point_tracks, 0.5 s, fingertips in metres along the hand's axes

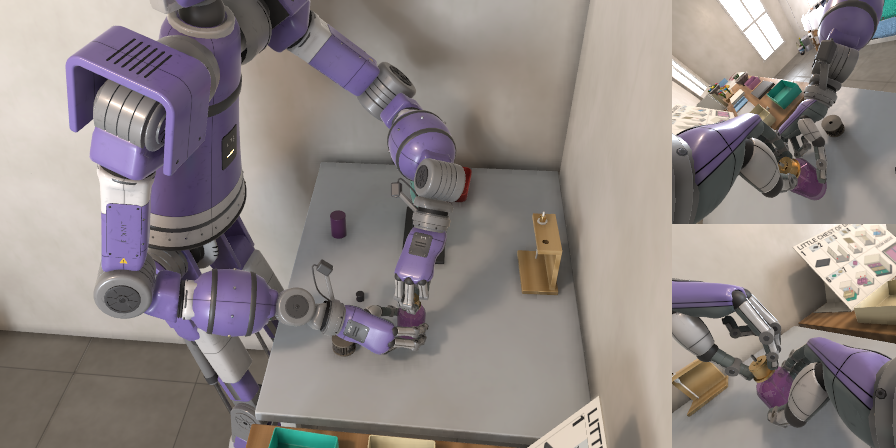R 135 181 1373, 73 -2 69, 60 49 -63, 45, tips 15 16 125, 24 76 125, 6 77 126, -10 43 56. L 137 136 1338, 9 79 61, 43 -58 69, 18, tips 16 -28 124, 23 -63 125, 5 -60 124, -10 -43 56. Base. Camera 1075, -5 -76 -65
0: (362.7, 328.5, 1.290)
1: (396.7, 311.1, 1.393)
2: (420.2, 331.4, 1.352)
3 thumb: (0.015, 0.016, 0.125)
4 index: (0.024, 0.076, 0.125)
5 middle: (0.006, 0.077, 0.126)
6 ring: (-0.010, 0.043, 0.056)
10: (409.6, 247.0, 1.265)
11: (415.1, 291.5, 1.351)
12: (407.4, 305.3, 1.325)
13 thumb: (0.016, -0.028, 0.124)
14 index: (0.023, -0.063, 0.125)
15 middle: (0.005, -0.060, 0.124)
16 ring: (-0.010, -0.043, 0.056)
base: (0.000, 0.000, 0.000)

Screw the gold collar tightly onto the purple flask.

0: (362.9, 328.7, 1.290)
1: (399.4, 313.4, 1.388)
2: (417.7, 329.1, 1.357)
3 thumb: (0.017, 0.047, 0.116)
4 index: (0.023, 0.061, 0.122)
5 middle: (0.006, 0.064, 0.123)
10: (413.2, 248.9, 1.263)
11: (418.1, 299.1, 1.338)
12: (405.0, 300.0, 1.338)
13 thumb: (0.017, -0.054, 0.115)
14 index: (0.021, -0.049, 0.120)
15 middle: (0.005, -0.049, 0.119)
